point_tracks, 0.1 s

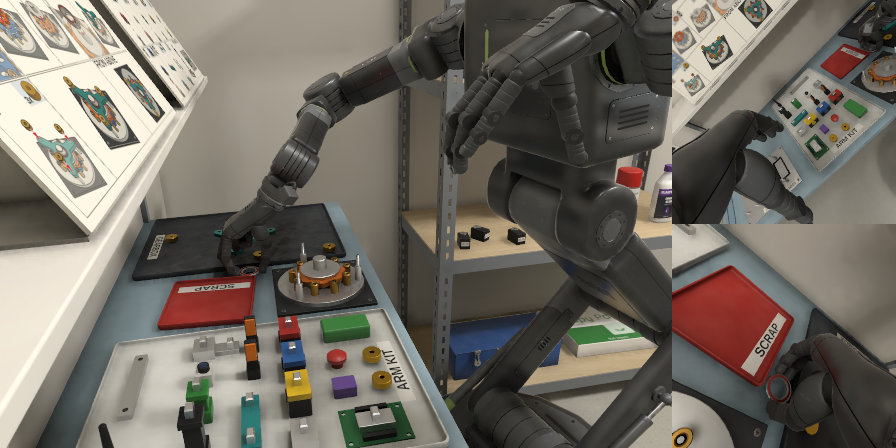R -168 85 978, 4 93 38, -99 9 -11, 34, tips 15 21 125, 24 70 125, 6 70 125, -10 41 59, -21 40 54. L 177 -68 500, 5 92 38, 100 -3 -4, 96, tips 15 12 123, 21 -106 124, 4 -106 125, -13 -107 122, -28 -104 102. Base. Camera 1185, -4 -93 -38
0: (240.4, 208.8, 0.933)
1: (261.5, 265.8, 0.981)
2: (233.3, 268.6, 0.975)
3: (0.015, 0.021, 0.125)
4: (0.024, 0.070, 0.125)
5: (0.006, 0.070, 0.125)
6: (-0.010, 0.041, 0.059)
7: (-0.021, 0.040, 0.054)
10: (526.9, 22.1, 0.454)
11: (575.6, 150.9, 0.497)
12: (455.8, 155.7, 0.502)
13: (0.015, 0.012, 0.123)
14: (0.021, -0.106, 0.124)
15: (0.004, -0.106, 0.125)
16: (-0.013, -0.107, 0.122)
17: (-0.028, -0.104, 0.102)
base: (0.000, 0.000, 0.000)

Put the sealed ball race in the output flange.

0: (240.5, 208.8, 0.933)
1: (257.7, 266.1, 0.980)
2: (237.4, 268.2, 0.976)
3: (0.015, 0.029, 0.124)
4: (0.024, 0.069, 0.125)
5: (0.006, 0.066, 0.124)
6: (-0.011, 0.042, 0.058)
7: (-0.021, 0.041, 0.053)
10: (526.8, 22.5, 0.454)
11: (575.6, 151.1, 0.497)
12: (455.8, 156.0, 0.502)
